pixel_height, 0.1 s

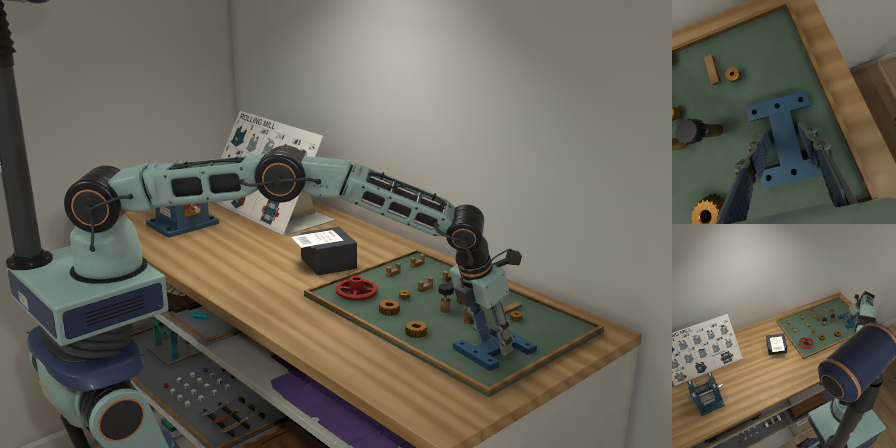R 314 796 1408, 28 94 19, 56 0 -83, 50. Base. Camera 830, 0 36 93, 100 1 0

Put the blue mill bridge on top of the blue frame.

R493338035500500500475 B500500500
